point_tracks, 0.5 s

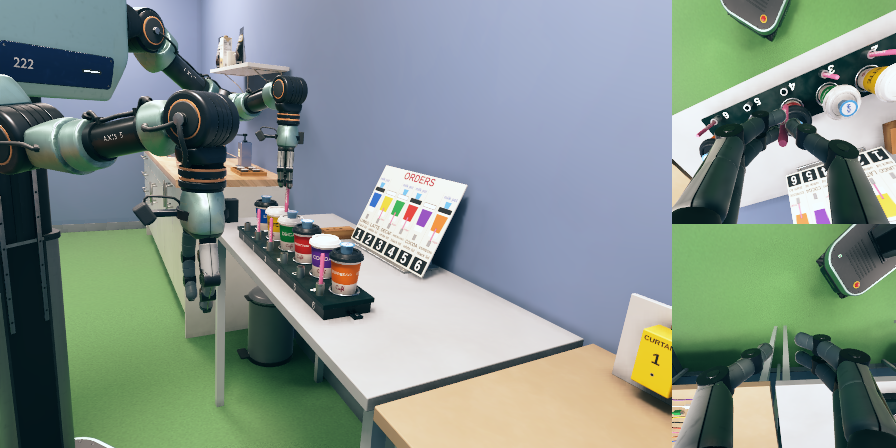R -183 96 614, -7 97 24, -46 -25 85, 24, tips 0 -21 146, 12 20 146, -12 20 147. L -134 -114 1193, -7 97 24, -2 -25 97, 1, tips 0 10 146, 12 -6 146, -12 -10 148. Base. Camera 459, 7 -97 -24
0: (201.8, 208.0, 0.585)
1: (205.4, 299.4, 0.596)
2: (198.8, 287.2, 0.633)
3: (0.000, -0.021, 0.146)
4: (0.012, 0.020, 0.146)
5: (-0.012, 0.020, 0.147)
10: (286.7, 134.8, 1.164)
11: (285.2, 179.7, 1.204)
12: (284.5, 181.0, 1.183)
13: (0.000, 0.010, 0.146)
14: (0.012, -0.006, 0.146)
15: (-0.012, -0.010, 0.148)
base: (0.000, 0.000, 0.000)

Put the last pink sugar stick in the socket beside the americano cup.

0: (201.3, 208.1, 0.585)
1: (205.0, 299.5, 0.595)
2: (198.5, 287.4, 0.632)
4: (0.012, 0.019, 0.147)
10: (284.5, 171.0, 1.188)
11: (282.5, 213.9, 1.227)
12: (282.5, 215.6, 1.208)
13: (0.000, 0.008, 0.145)
14: (0.012, -0.007, 0.146)
15: (-0.012, -0.005, 0.146)
